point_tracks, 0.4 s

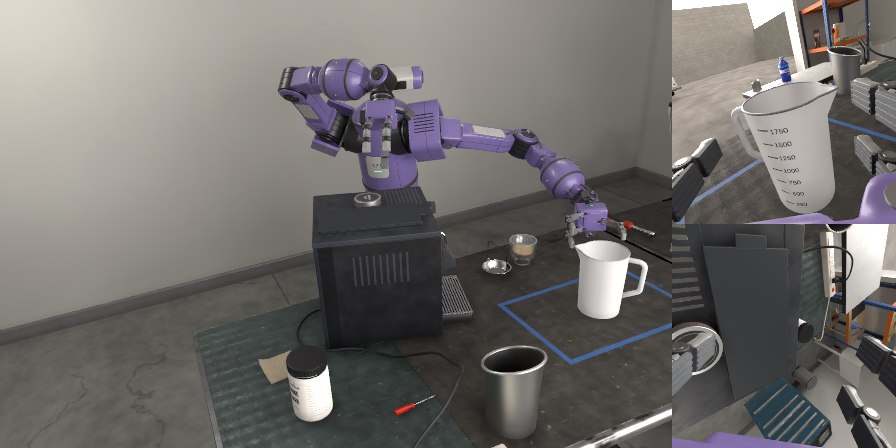R 124 -176 1518, -4 97 -22, -24 -22 -95, 128. L 787 41 1635, -22 47 -85, -97 1 26, 128. Camera 987, -10 -90 -42
0: (380.4, 119.5, 1.544)
1: (383.7, 168.1, 1.588)
2: (375.0, 150.5, 1.448)
10: (590.1, 218.2, 1.738)
11: (570.6, 236.8, 1.655)
12: (624.3, 236.4, 1.616)

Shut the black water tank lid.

done
